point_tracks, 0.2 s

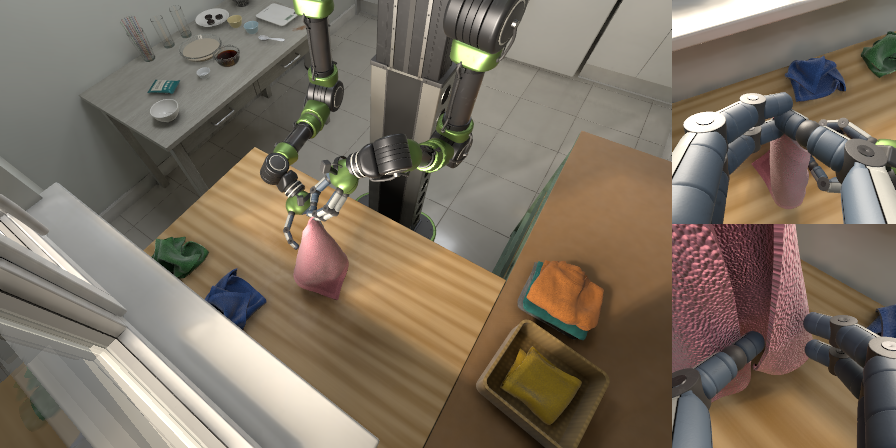R -93 56 1012, 8 99 -10, -98 6 -17, 30, tips 0 -24 145, 12 23 147, -12 23 147. L -54 -27 843, -63 74 25, -50 -63 59, 0, tips 0 2 140, 12 -3 143, -12 -6 145. Base. Camera 1833, -7 -53 -85
0: (300.1, 201.5, 1.024)
1: (311.5, 241.7, 1.016)
2: (294.4, 242.9, 1.007)
3: (0.000, -0.024, 0.145)
4: (0.012, 0.023, 0.147)
5: (-0.012, 0.023, 0.147)
10: (343.9, 173.4, 0.813)
11: (310.6, 209.3, 0.848)
12: (314.4, 214.3, 0.837)
13: (0.000, 0.002, 0.140)
14: (0.012, -0.003, 0.143)
15: (-0.012, -0.006, 0.145)
base: (0.000, 0.000, 0.000)

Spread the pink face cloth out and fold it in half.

0: (301.7, 202.7, 1.036)
1: (311.7, 242.7, 1.024)
2: (294.6, 243.3, 1.016)
10: (343.8, 173.3, 0.813)
11: (310.5, 209.2, 0.848)
12: (314.4, 214.2, 0.837)
13: (0.000, -0.008, 0.135)
14: (0.012, 0.007, 0.138)
15: (-0.012, 0.007, 0.139)
